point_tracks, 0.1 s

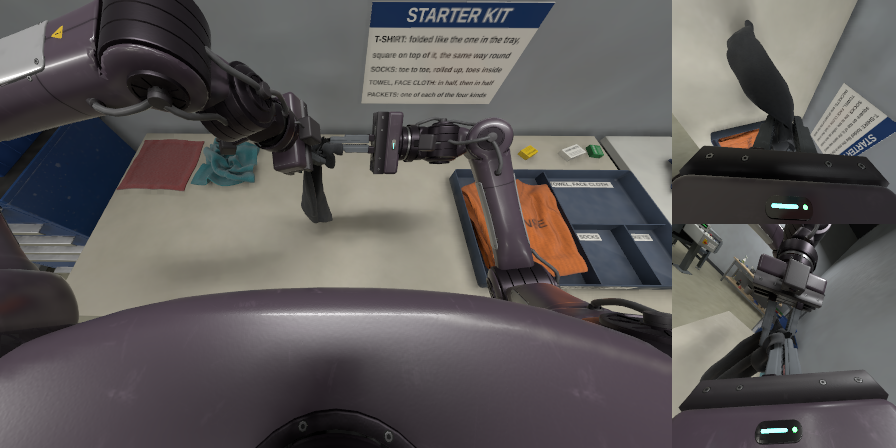R 0 -157 437, -100 1 -4, 1 -91 -41, 2. L -36 -144 447, 38 -4 93, -10 -100 0, 26. Base. Head 0 63. Camera 713, 0 -45 -89
0: (396.0, 142.8, 0.442)
1: (335.2, 148.6, 0.441)
2: (335.2, 136.4, 0.432)
10: (280.8, 130.4, 0.336)
11: (315.9, 139.5, 0.447)
12: (318.1, 162.4, 0.447)
base: (0.000, 0.000, 0.000)
head: (-0.001, 1.100)

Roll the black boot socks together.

0: (395.8, 142.8, 0.442)
1: (335.0, 147.8, 0.441)
2: (335.1, 137.0, 0.433)
10: (280.9, 130.7, 0.336)
11: (316.1, 139.8, 0.447)
12: (318.2, 162.5, 0.447)
head: (0.001, 1.099)
